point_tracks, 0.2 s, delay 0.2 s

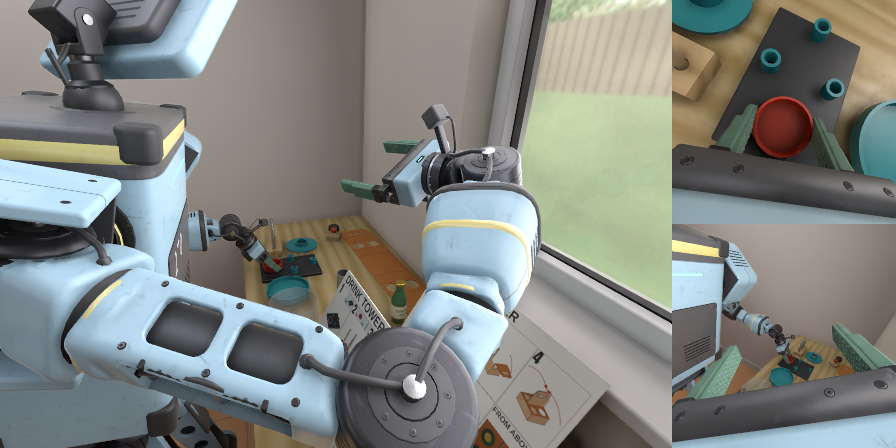R 60 -100 590, -68 -21 70, 64 -64 43, 110. L -221 140 1214, 55 62 56, 46 34 -82, 63. Base. Camera 641, -1 -92 -40
0: (431.2, 172.7, 0.506)
1: (346.0, 187.2, 0.563)
2: (391.6, 144.4, 0.618)
10: (249.0, 242.7, 1.147)
11: (276.1, 268.0, 1.180)
12: (268.8, 257.8, 1.248)
base: (0.000, 0.000, 0.000)

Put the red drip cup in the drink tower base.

0: (431.0, 172.5, 0.507)
1: (345.9, 187.1, 0.563)
2: (391.4, 144.3, 0.619)
10: (249.1, 243.4, 1.146)
11: (275.6, 268.4, 1.183)
12: (269.2, 259.4, 1.243)
